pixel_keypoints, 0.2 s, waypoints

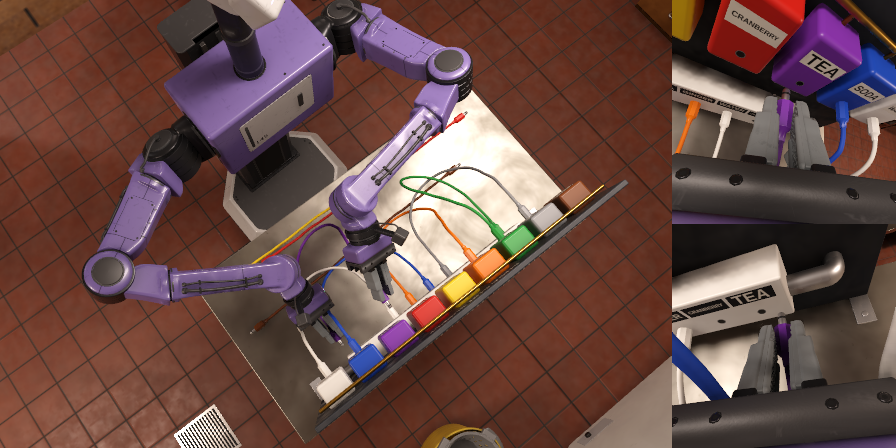R -6 255 1184, 55 72 43, -79 61 -1, 15. L 96 139 1048, 30 89 33, -73 44 -52, 15. Base. Camera 1345, -1 -21 -98

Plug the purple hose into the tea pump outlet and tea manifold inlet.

R478612518512655516506663518 L523545506536624509543617502 B500500500
